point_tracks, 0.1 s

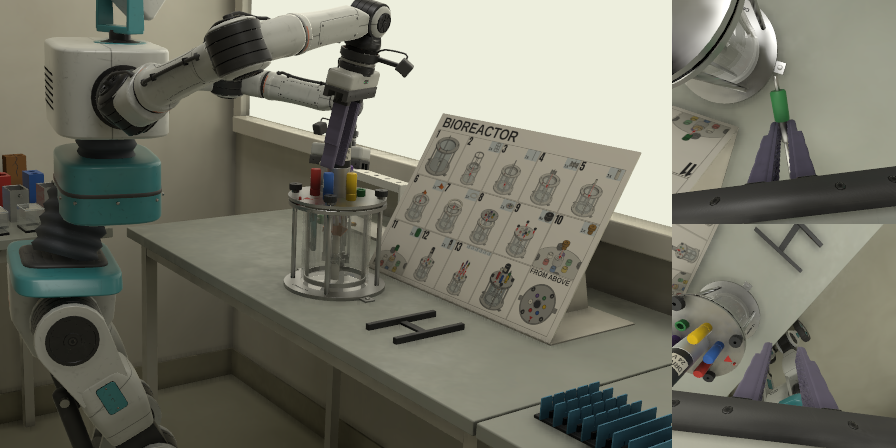R -4 -116 1753, -24 92 30, -41 19 -89, 35. L -9 -11 2172, -12 99 3, -87 -13 48, 11. Base. Camera 607, 4 -97 -24
0: (348.6, 94.3, 1.717)
1: (338.7, 156.5, 1.778)
2: (326.1, 160.4, 1.729)
10: (337.8, 164.8, 2.168)
11: (325.1, 217.4, 2.180)
12: (337.1, 219.1, 2.165)
base: (0.000, 0.000, 0.000)

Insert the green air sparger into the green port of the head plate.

0: (338.6, 78.9, 1.751)
1: (331.8, 140.5, 1.813)
2: (317.1, 143.9, 1.766)
10: (331.1, 150.4, 2.175)
11: (315.5, 200.2, 2.146)
12: (323.9, 201.0, 2.139)
